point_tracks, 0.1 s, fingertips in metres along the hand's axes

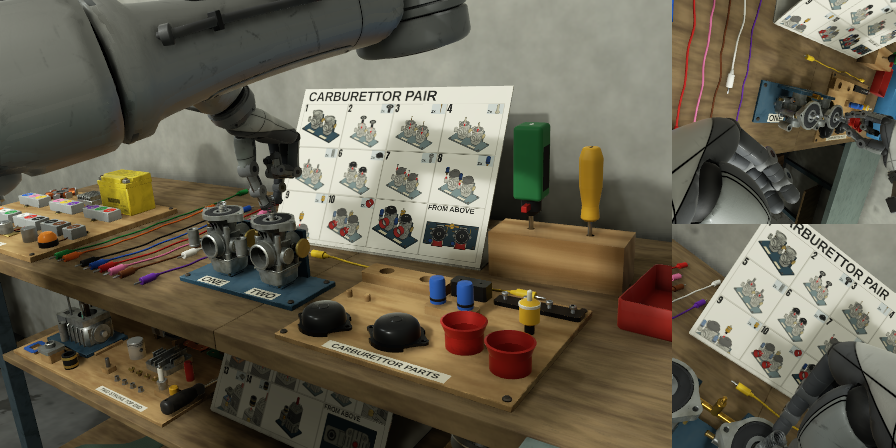R -95 -40 949, 10 94 33, 61 -32 72, 3, tips 16 36 134, 17 63 136, 7 47 73, -11 45 64. L -404 -183 1087, 26 9 -96, -54 -81 -22, 22, tips 15 -31 134, 25 -69 136, 6 -70 135, -11 -70 131. Base. Camera 1204, -8 -95 -30
0: (259.2, 114.9, 0.909)
1: (265.2, 198.0, 0.941)
2: (275.7, 193.5, 0.957)
3 thumb: (0.016, 0.036, 0.134)
4 index: (0.017, 0.063, 0.136)
5 middle: (0.007, 0.047, 0.073)
6 ring: (-0.011, 0.045, 0.064)
10: (102.0, 119.6, 1.202)
11: (88.0, 104.3, 1.082)
12: (103.6, 125.4, 1.092)
13 thumb: (0.015, -0.031, 0.134)
14 index: (0.025, -0.069, 0.136)
15 middle: (0.006, -0.070, 0.135)
16 ring: (-0.011, -0.070, 0.131)
base: (0.000, 0.000, 0.000)

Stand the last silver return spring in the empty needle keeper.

0: (260.3, 124.7, 0.914)
1: (266.8, 206.8, 0.947)
2: (276.0, 202.7, 0.961)
3 thumb: (0.016, 0.041, 0.132)
4 index: (0.018, 0.059, 0.134)
10: (102.2, 119.7, 1.203)
11: (88.2, 104.4, 1.083)
12: (103.8, 125.4, 1.092)
13 thumb: (0.015, -0.032, 0.135)
